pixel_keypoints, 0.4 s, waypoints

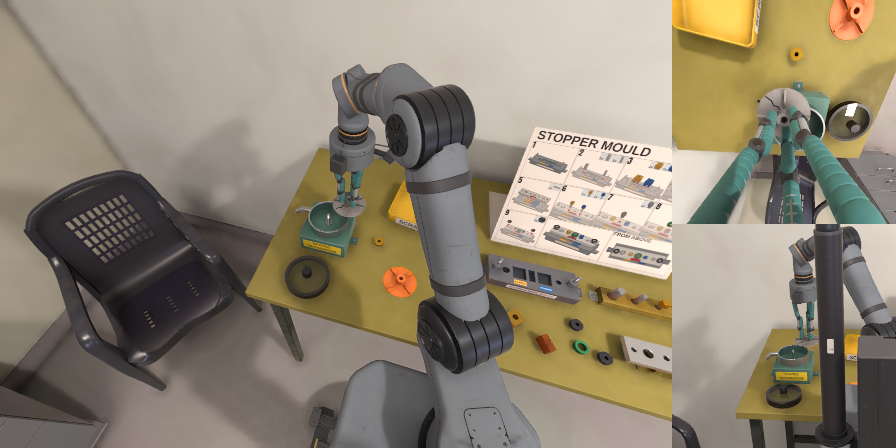R 36 -70 802, 0 60 80, 49 69 -52, 22. Base. Camera 1586, 0 -60 -80

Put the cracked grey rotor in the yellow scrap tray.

R570389539560438527564444542 B500500500
